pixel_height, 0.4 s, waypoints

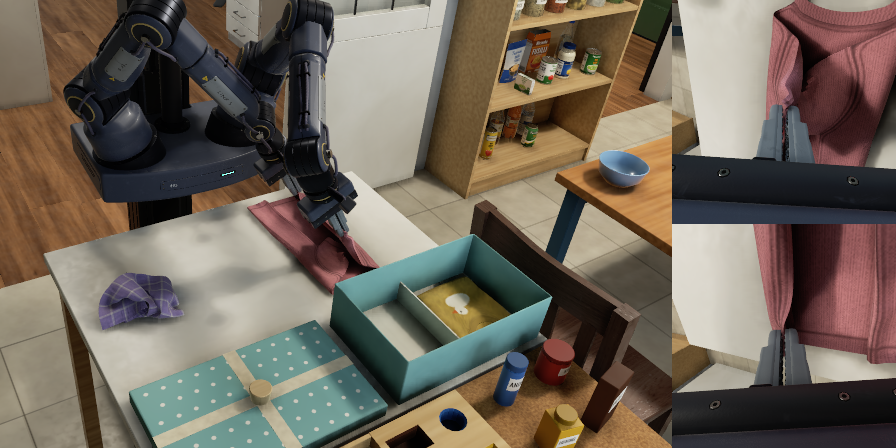R -8 902 1383, 38 89 25, -74 46 -49, 2. L 97 855 1174, 38 89 26, -74 46 -49, 3. Base. Camera 945, 6 58 81, 99 -10 0

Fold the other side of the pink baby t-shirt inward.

R290191034508500487499 L328241062508501488499 B500500500
